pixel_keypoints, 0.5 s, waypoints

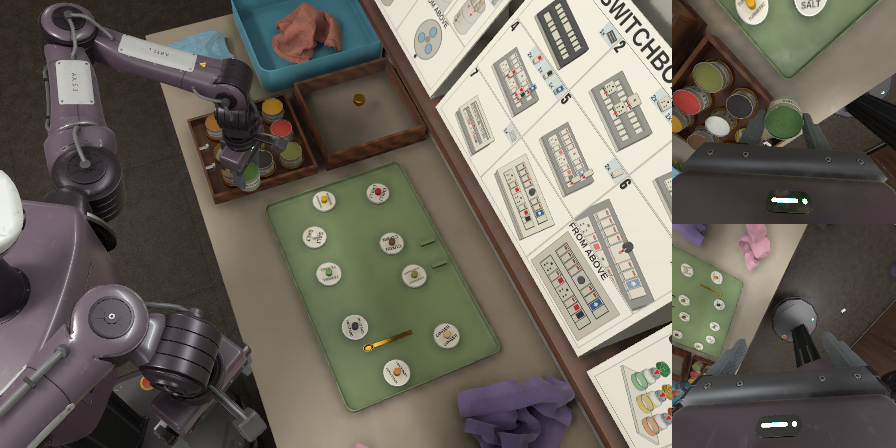R -156 229 827, -1 49 87, -58 71 -40, 110. L -195 -113 1434, -1 49 87, -41 79 -45, 51. Base. Camera 1327, 1 -49 -87

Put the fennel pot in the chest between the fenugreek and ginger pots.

R361727500 L382322550384386548396357544 B500500500
